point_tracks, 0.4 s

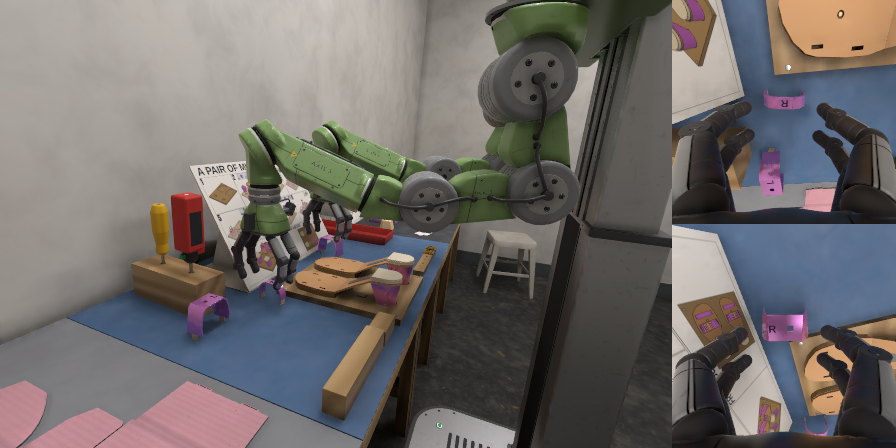R -26 23 951, -4 97 26, 79 19 -58, 81, tips 18 -48 146, 18 49 146, -18 48 146, -18 -48 146. L -141 102 684, -4 97 25, 86 16 -49, 72, tips 18 44 147, 18 -44 146, -18 -44 146, -18 44 146. Base. Camera 347, 4 -97 -26
0: (327.0, 188.5, 0.920)
1: (312.0, 227.6, 0.980)
2: (340.0, 234.9, 0.921)
3: (0.018, -0.048, 0.146)
4: (0.018, 0.049, 0.146)
5: (-0.018, 0.048, 0.146)
6: (-0.018, -0.048, 0.146)
10: (264.0, 215.5, 0.654)
11: (282.9, 279.3, 0.662)
12: (247.9, 268.5, 0.707)
13: (0.018, 0.044, 0.147)
14: (0.018, -0.044, 0.146)
15: (-0.018, -0.044, 0.146)
16: (-0.018, 0.044, 0.146)
base: (0.000, 0.000, 0.000)

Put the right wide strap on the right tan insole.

0: (326.8, 200.0, 0.929)
1: (312.2, 238.1, 0.990)
2: (339.7, 246.0, 0.930)
6: (-0.018, -0.049, 0.146)
10: (263.9, 215.4, 0.654)
11: (282.9, 279.2, 0.662)
12: (247.9, 268.3, 0.707)
16: (-0.018, 0.044, 0.147)
